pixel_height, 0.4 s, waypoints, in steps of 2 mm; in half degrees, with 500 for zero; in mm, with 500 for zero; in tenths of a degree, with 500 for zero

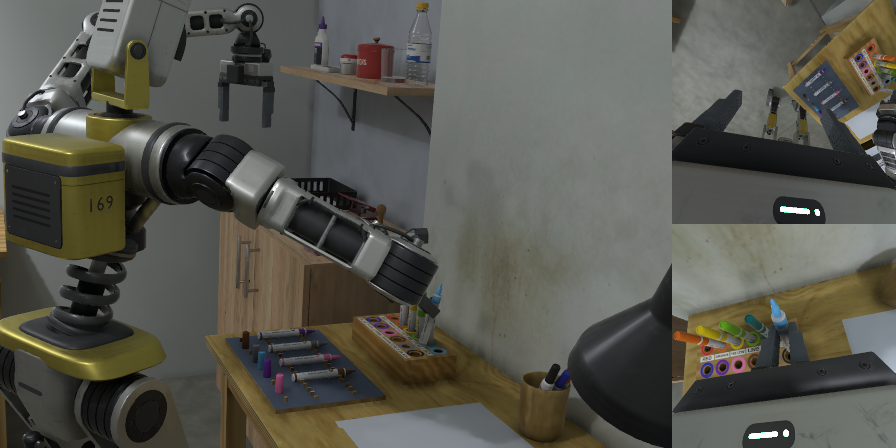R 206 508 1483, 67 68 28, 38 1 -93, 14. L -184 200 1763, 0 100 0, 81 0 -58, 110. Base. Camera 1400, 1 23 97, 100 -6 0

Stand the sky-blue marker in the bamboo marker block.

R437310441509500476486 L244118600
